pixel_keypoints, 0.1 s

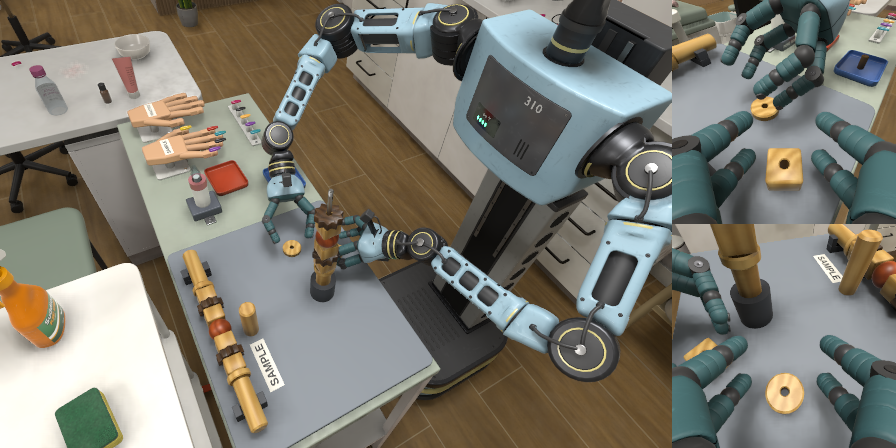R -99 24 932, 16 99 -4, -97 15 -20, 58, tips 19 -37 131, 19 37 131, -19 37 131, -19 -37 131. L -4 36 935, -84 -4 55, 42 -68 59, 50, tips 19 33 131, 19 -33 131, -19 -33 131, -19 33 131. Base. Camera 825, 7 -63 -78

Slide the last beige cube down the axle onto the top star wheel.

R447437500473511501437519499t500500500i500500500m500501500r500500500 L544538522504513521490549517t500500500i500500500m500500500r500500500 B500500500
